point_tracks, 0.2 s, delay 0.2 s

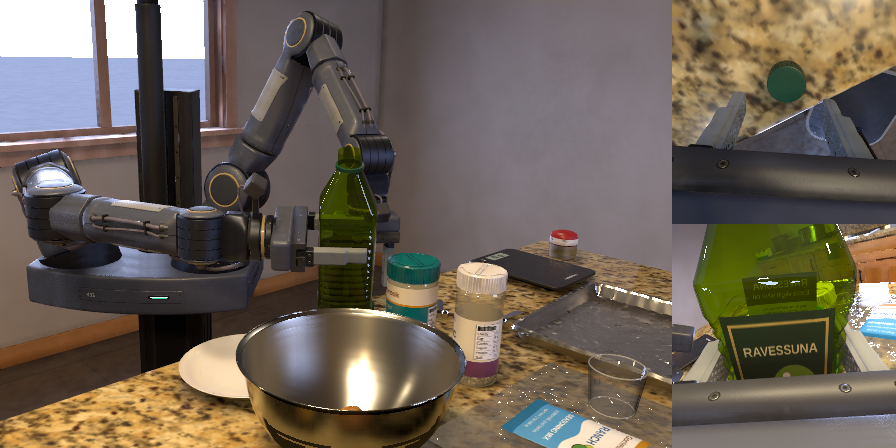R 31 22 962, 100 2 2, 0 49 -87, 80. L 51 99 1190, -2 97 25, -99 1 -14, 66. Camera 458, 3 -97 -25
0: (273.0, 236.2, 0.960)
1: (355.1, 221.4, 1.006)
2: (357.4, 256.6, 0.918)
10: (365.7, 213.1, 1.159)
11: (339.6, 278.9, 1.184)
12: (386.9, 277.8, 1.195)

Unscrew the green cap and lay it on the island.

0: (272.3, 238.0, 0.947)
1: (356.2, 217.7, 0.981)
2: (357.0, 264.6, 0.918)
10: (370.5, 164.3, 1.166)
11: (344.3, 230.7, 1.190)
12: (391.3, 230.1, 1.202)
